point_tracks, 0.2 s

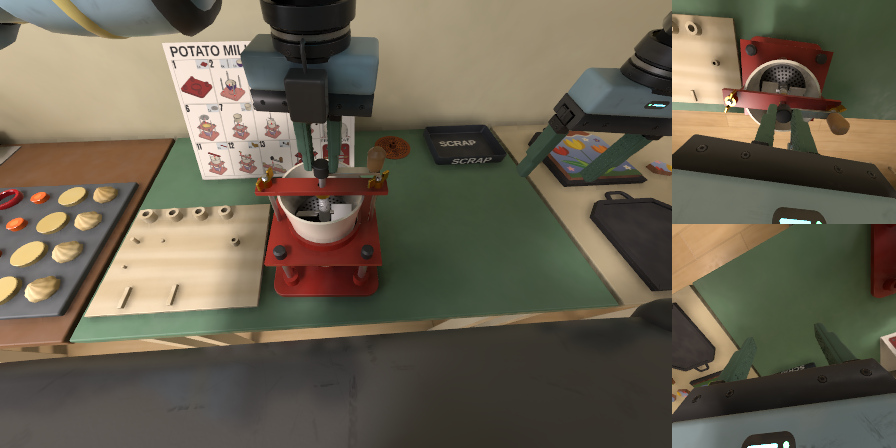R 326 -81 327, 1 56 83, -99 -9 7, 81. L -19 -82 286, 1 56 83, 99 9 -7, 21. Base. Head -4 56. Camera 452, 0 -55 -83
0: (655.5, 78.2, 0.228)
1: (595.6, 170.5, 0.324)
2: (522.0, 165.4, 0.331)
10: (311.0, 44.2, 0.187)
11: (336.0, 160.0, 0.285)
12: (304.3, 157.9, 0.287)
base: (0.000, 0.000, 0.000)
head: (-0.065, 0.984)

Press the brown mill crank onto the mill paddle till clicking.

0: (655.1, 78.3, 0.228)
1: (595.4, 170.5, 0.324)
2: (521.8, 165.4, 0.331)
10: (311.1, 45.7, 0.187)
11: (341.0, 161.0, 0.285)
12: (299.4, 158.2, 0.289)
head: (-0.065, 0.982)
